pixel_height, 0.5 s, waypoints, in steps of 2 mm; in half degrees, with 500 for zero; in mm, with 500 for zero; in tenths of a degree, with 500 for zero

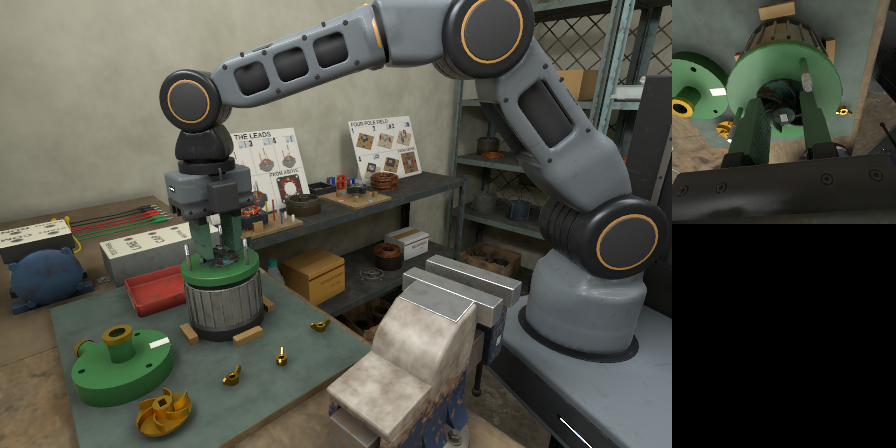R -168 201 483, 0 100 0, 75 1 66, 30. Base. Camera 1259, -1 34 94, 100 2 0

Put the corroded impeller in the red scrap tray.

R216243528500500500470 B500500500
